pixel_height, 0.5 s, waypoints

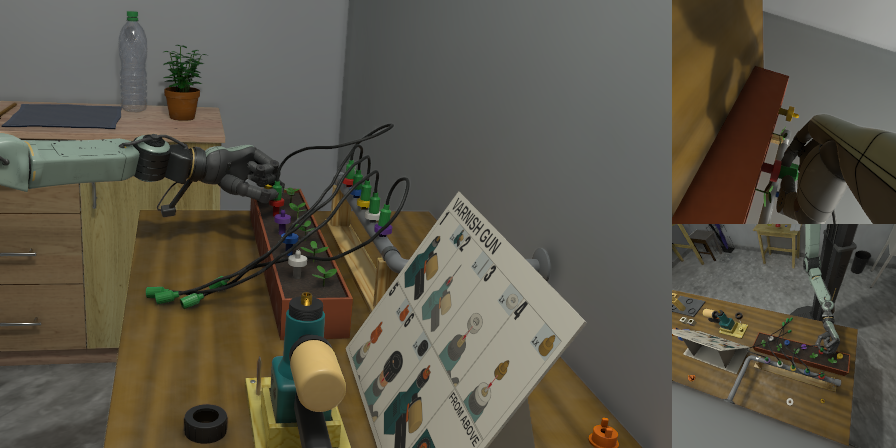R -75 461 1447, 91 33 -25, 31 -16 94, 3, tips 14 39 128, 25 67 131, 8 54 76, -13 52 67. Base. Camera 564, 2 33 94, 100 -7 0

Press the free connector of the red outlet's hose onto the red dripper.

R282195102499500500497t510516493i503483490m500499501r500500500 B500500500
